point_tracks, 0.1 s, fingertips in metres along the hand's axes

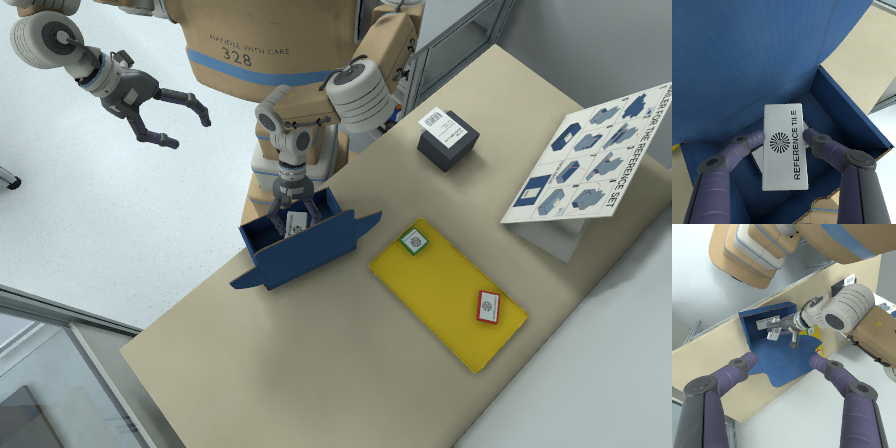R -260 -162 747, 50 33 80, 84 -43 -34, 60, tips 0 -39 146, 0 38 147. L -98 15 1015, -2 83 55, -100 -5 4, 42, tips 0 29 146, 0 -29 146. Base. Camera 1860, -1 -37 -93
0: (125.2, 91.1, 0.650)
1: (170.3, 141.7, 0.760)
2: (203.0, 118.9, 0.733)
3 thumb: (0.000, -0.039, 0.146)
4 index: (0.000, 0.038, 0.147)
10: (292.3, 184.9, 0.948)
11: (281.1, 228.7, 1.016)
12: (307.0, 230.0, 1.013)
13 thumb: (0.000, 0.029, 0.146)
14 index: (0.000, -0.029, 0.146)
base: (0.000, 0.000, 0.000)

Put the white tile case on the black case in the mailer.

0: (125.0, 91.1, 0.650)
1: (170.1, 141.8, 0.760)
2: (202.8, 118.9, 0.733)
4 index: (0.000, 0.039, 0.147)
10: (292.6, 185.7, 0.952)
11: (284.4, 229.4, 1.019)
12: (304.2, 230.5, 1.017)
13 thumb: (0.000, 0.012, 0.141)
14 index: (0.000, -0.005, 0.139)
